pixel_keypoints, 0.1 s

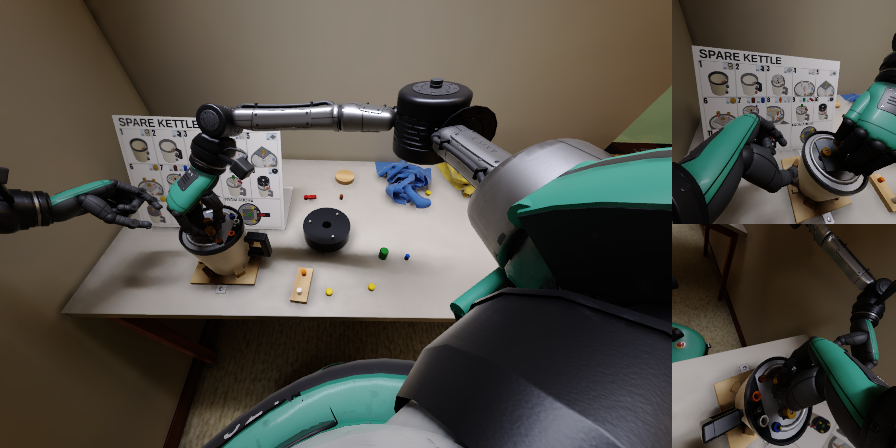R -268 10 494, -3 63 78, -77 48 -42, 7, tips 17 31 124, 15 62 125, 7 45 70, -10 42 61, -21 40 56. L -395 -21 498, 69 43 58, 5 78 -62, 22, tips 15 -21 124, 15 -72 125, 6 -43 74, -10 -40 66, -21 -39 60. Base. Head -32 48. Camera 567, 3 -63 -77

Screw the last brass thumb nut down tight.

R345441500380500502364511497t495497500i504503500m500500499r500500500l500500500 L239440500309497496319471504t500500500i500500500m500500500r500500500l500500500 B500500500
